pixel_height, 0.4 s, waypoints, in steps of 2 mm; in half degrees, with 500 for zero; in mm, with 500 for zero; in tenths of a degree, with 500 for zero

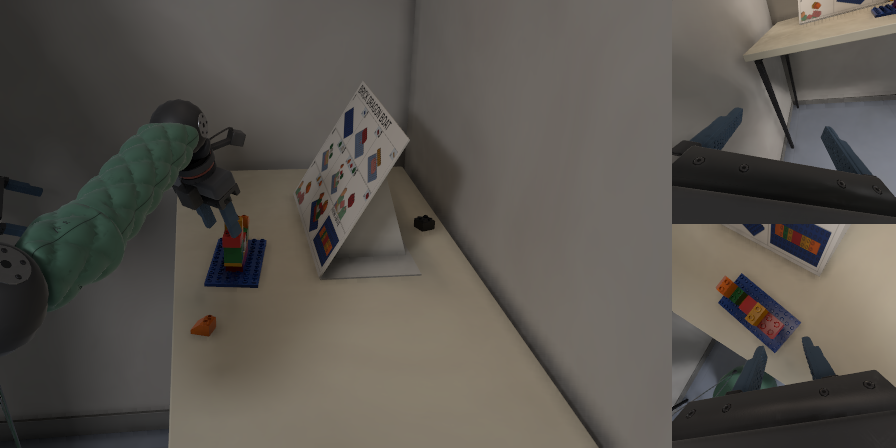R -176 563 1283, 25 91 33, 79 0 -61, 50. L -623 699 1631, 84 37 40, 22 44 -87, 110. Base. Camera 1471, 1 40 92, 100 -3 0

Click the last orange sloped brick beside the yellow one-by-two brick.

R210249443495557506500 L035211386 B500500500
